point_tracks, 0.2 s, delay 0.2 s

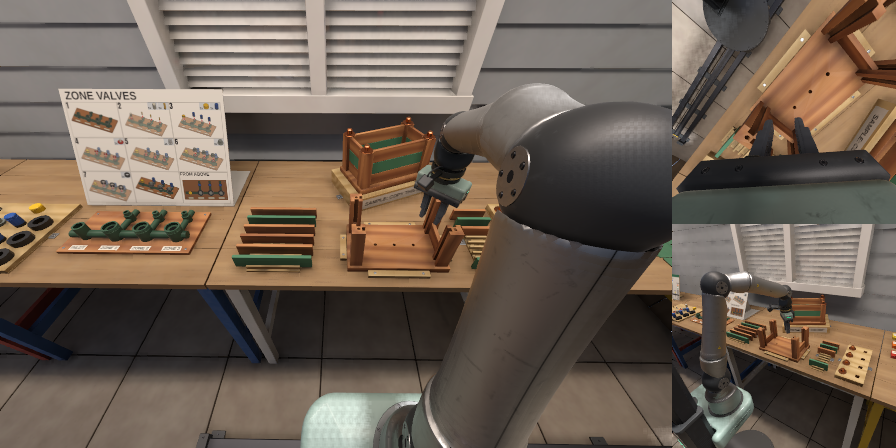R 245 -21 646, 0 71 71, -73 -49 48, 30. Base. Camera 1446, 0 -71 -71
0: (444.0, 175.8, 0.562)
1: (438.4, 219.4, 0.634)
2: (420.9, 210.3, 0.659)
base: (0.000, 0.000, 0.000)

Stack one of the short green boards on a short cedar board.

0: (495.0, 177.0, 0.543)
1: (480.9, 223.6, 0.611)
2: (466.0, 211.0, 0.644)
